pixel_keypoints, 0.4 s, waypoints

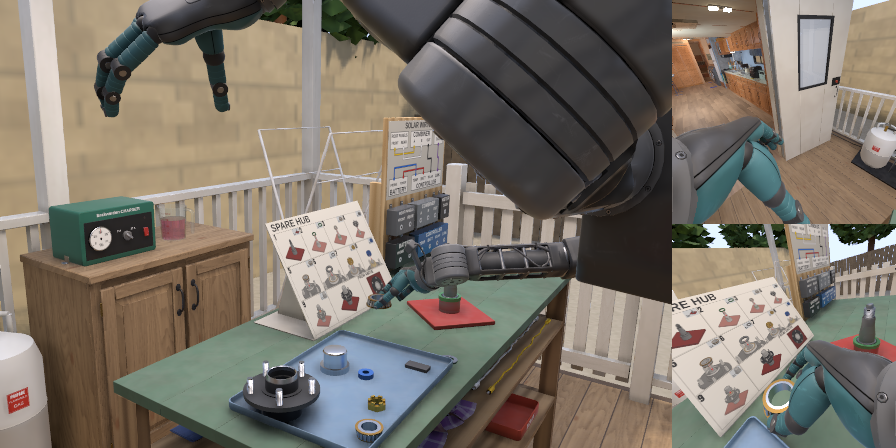R 105 176 1307, -73 63 28, 19 -20 96, 33, tips 14 13 124, 15 77 125, 6 45 63, -10 43 56. L -174 -131 578, -30 77 56, 85 -5 52, 96, tips 15 12 123, 21 -106 124, 4 -106 125, -13 -107 122. Base. Camera 1421, 2 -98 -21

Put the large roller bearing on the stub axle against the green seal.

R621508565584558563584551551t503518498i501481496m500500500r500500500 L349141501386316500273305500 B500500500
